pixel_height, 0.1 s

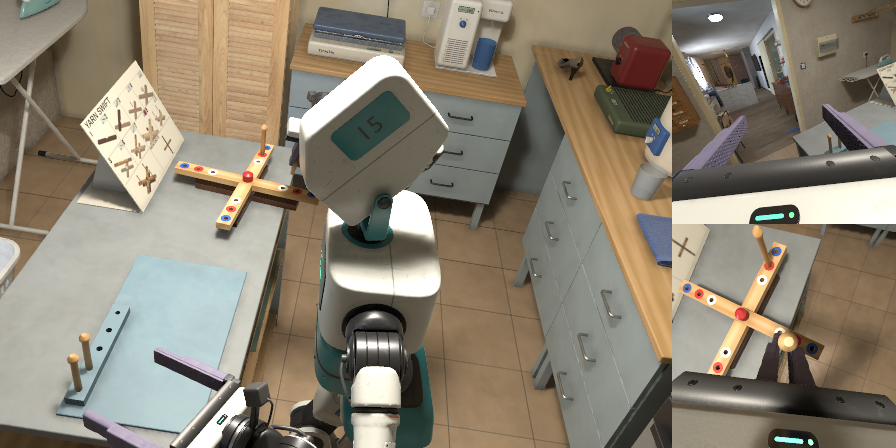R 12 975 1537, -21 90 39, 98 17 12, 13. L -190 745 550, -90 7 44, 45 10 89, 128. Base. Camera 1151, 8 61 79, 99 -13 0

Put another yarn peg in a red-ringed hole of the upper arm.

R298167145500505487487 L129386406 B500500500
